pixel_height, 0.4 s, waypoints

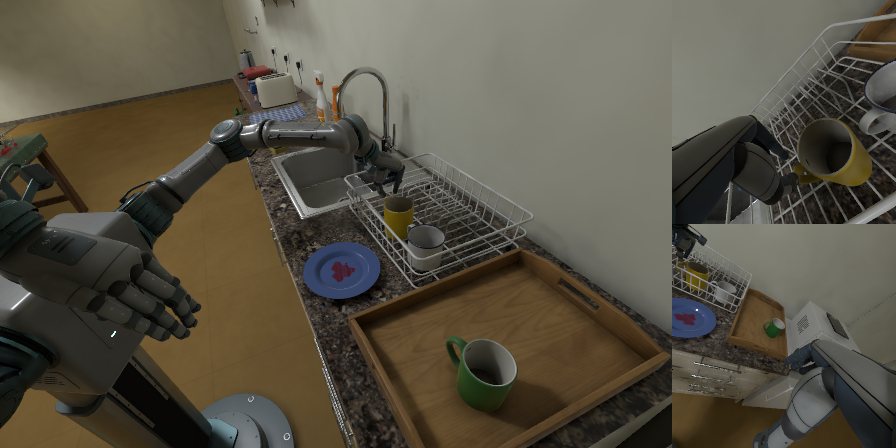R -256 279 228, 0 100 1, 100 0 -7, 93, tips 15 -10 122, 21 103 119, 4 105 123, -13 105 119, -28 102 98. L 98 463 736, -4 99 11, -92 1 -38, 6, tips 15 -31 123, 15 -67 123, 7 -36 87, -9 -31 79, -18 -32 70. Camera 593, -7 61 79, 99 11 0

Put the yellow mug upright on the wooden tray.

R145310314 L388200097500500500494t500493498i501510498m500501499r500500499l500500500
